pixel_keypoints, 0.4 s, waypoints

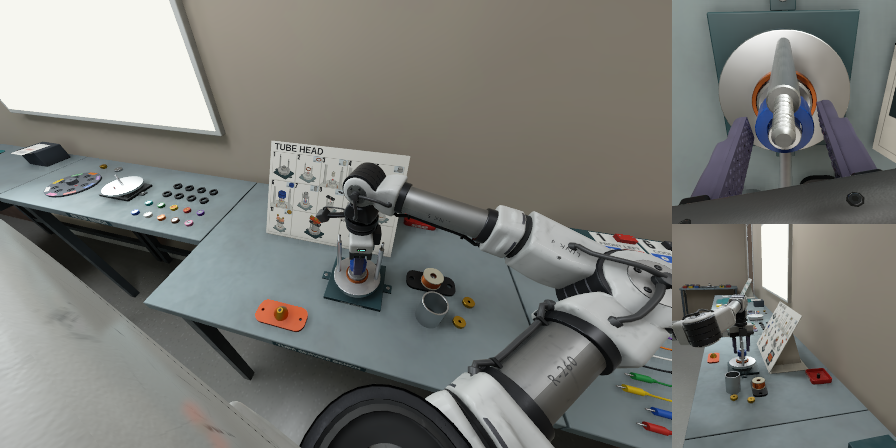R 54 93 562, 1 74 68, 4 -68 73, 50. Base. Camera 546, 0 -74 -68

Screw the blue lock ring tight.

R524503497531570501511540494 B500500500
